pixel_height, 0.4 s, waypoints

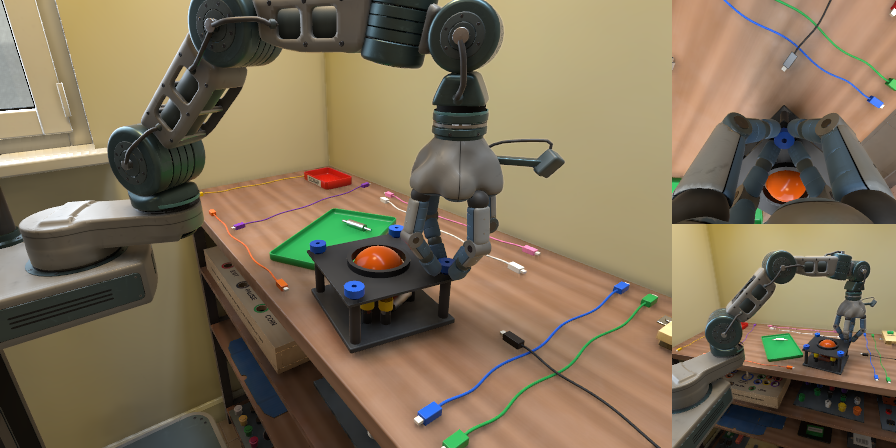R 137 247 463, 0 100 0, -94 0 -33, 21, tips 0 -19 158, 19 0 158, 0 20 158, -20 0 158. Base. Camera 345, -1 38 92, 100 3 0

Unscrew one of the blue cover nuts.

R447258098500398500483t500511494i481500489m500482490r520500489
